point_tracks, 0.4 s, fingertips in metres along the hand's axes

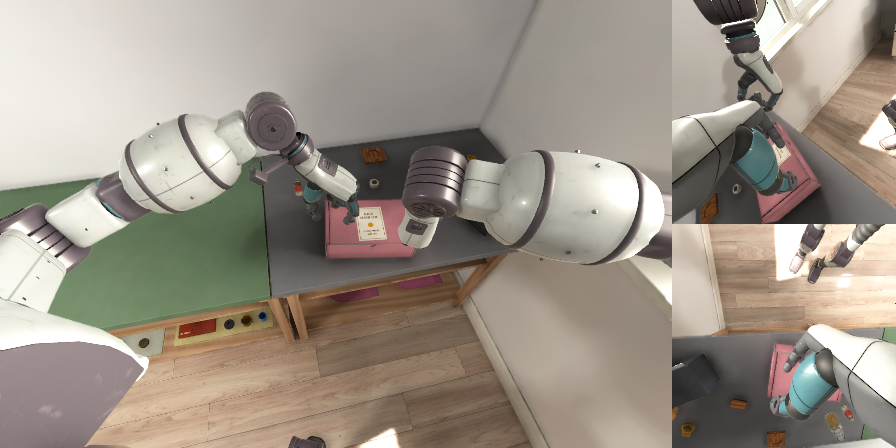R 202 -27 663, 31 -34 89, -27 86 43, 30, tips 21 23 153, 22 92 155, 8 54 93. L -8 -18 656, -3 57 82, -99 -14 6, 30, tips 21 -23 154, 22 -93 155, 9 -54 93. Base. Camera 711, 0 -61 -79
0: (419.4, 230.1, 0.557)
1: (426.4, 201.5, 0.653)
2: (417.8, 220.6, 0.674)
3 thumb: (0.021, 0.023, 0.153)
4 index: (0.022, 0.092, 0.155)
5 middle: (0.008, 0.054, 0.093)
10: (332.6, 178.7, 0.557)
11: (320.5, 213.7, 0.657)
12: (342.3, 216.7, 0.654)
13 thumb: (0.021, -0.023, 0.154)
14 index: (0.022, -0.093, 0.155)
15 middle: (0.009, -0.054, 0.093)
base: (0.000, 0.000, 0.000)

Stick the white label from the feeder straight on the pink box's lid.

done
